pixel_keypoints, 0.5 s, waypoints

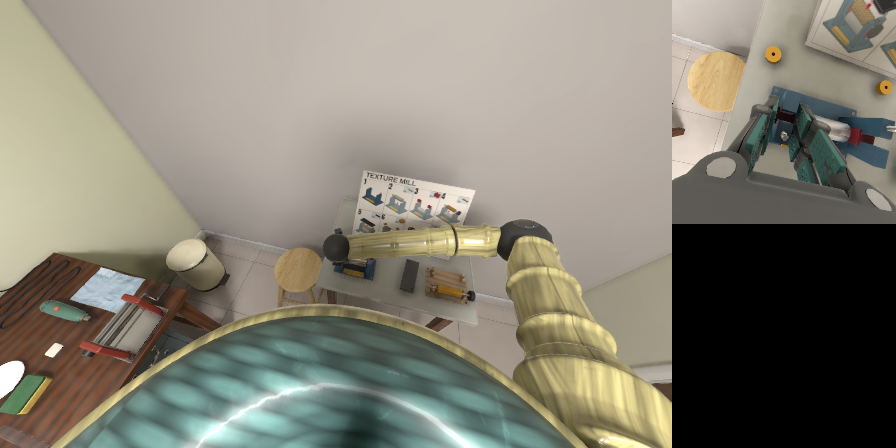R 26 129 904, 10 24 96, 97 20 -16, 24. Camera 863, 0 -62 -78

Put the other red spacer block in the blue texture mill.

R503541500499544501512549499
